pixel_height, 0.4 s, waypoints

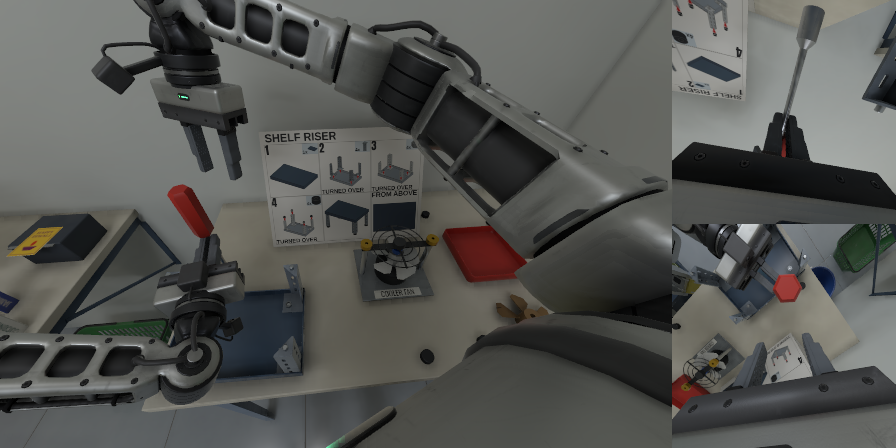R -192 200 326, -6 99 -11, -93 -2 37, 50. L -234 322 265, -27 0 96, -96 0 -27, 7. Base. Head -26 46. Camera 500, 0 72 70, 100 0 0

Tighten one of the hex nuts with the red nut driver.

R197169296507451502500 L209242178500500500493 B500500500 E499499
